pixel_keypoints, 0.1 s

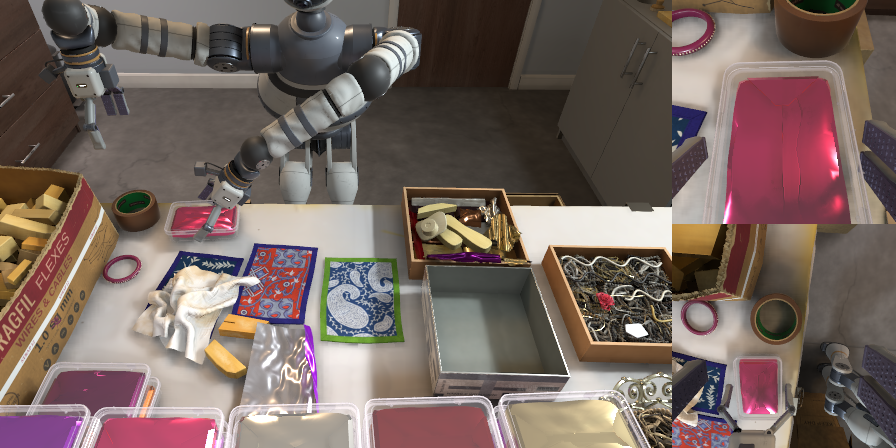R -465 -193 964, 0 73 68, -7 -68 73, 120. L -308 -11 1072, -64 58 50, -5 -68 73, 120. Camera 749, 0 -73 -68

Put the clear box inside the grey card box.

L393443500369466493362519507
